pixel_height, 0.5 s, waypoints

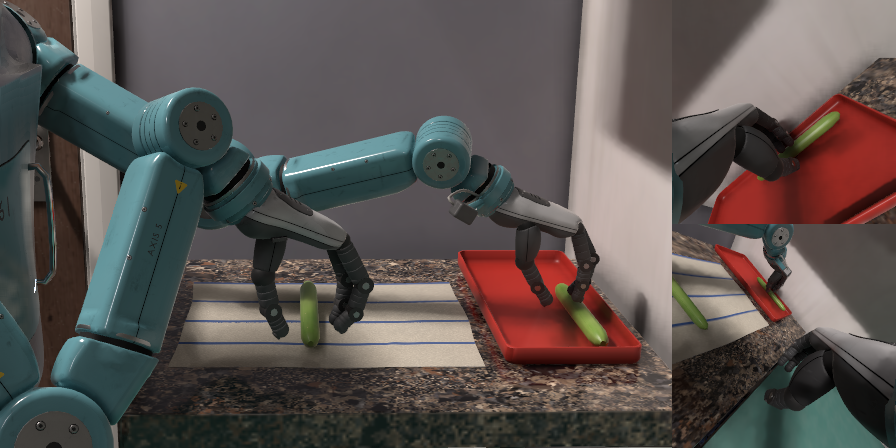R -21 349 919, 6 100 2, 96 -7 28, 41, tips 15 19 124, 21 75 125, 4 74 125. L 271 405 1166, 22 97 1, -97 22 -6, 20, tips 15 -29 124, 22 -64 126, 4 -65 125. Base. Camera 518, 0 27 96, 100 -1 0

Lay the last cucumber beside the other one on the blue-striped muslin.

R308318169500500500501t500500500i500500500m500501500 L578290113500498500515t500508500i499493499m500493500 B500500500
